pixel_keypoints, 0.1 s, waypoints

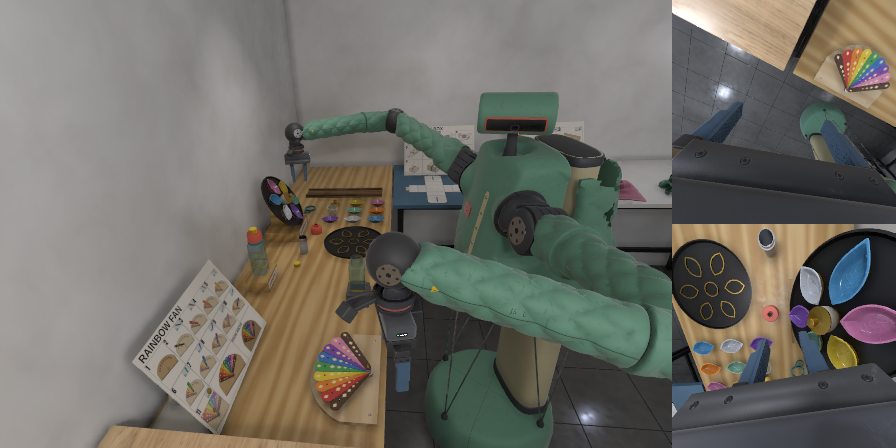R -166 -207 1800, 8 94 34, -100 7 4, 42. L 105 238 706, 7 88 47, -9 -47 88, 110. Base. Camera 934, -7 -88 -47

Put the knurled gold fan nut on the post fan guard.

R458385557465424549454421562 L557619500 B500500501
